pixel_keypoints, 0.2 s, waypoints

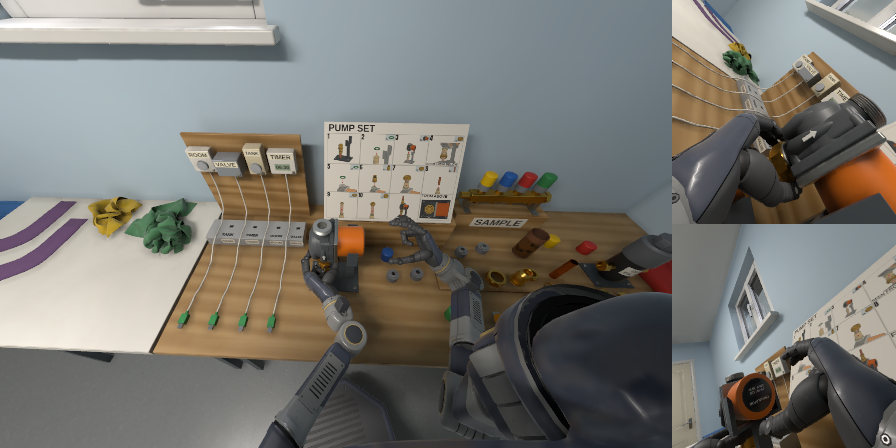R 158 50 610, -100 -2 1, 2 -100 -7, 89, tips 15 -5 124, 24 99 125, 6 98 126, -10 40 66, -21 39 59. L -35 90 660, 21 -74 64, 98 15 -14, 52, tips 15 -13 124, 24 -81 125, 5 -79 126, -10 -43 56, -22 -41 51. Base. Head -14 49. Camera 693, 0 -66 -75

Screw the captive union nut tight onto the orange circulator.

R601527500556553499557498500t500500500i500500500m500500500r500500500l500500500 L476601499501548497475540499t500503500i500499500m500499500r500500500l501500500 B500500500
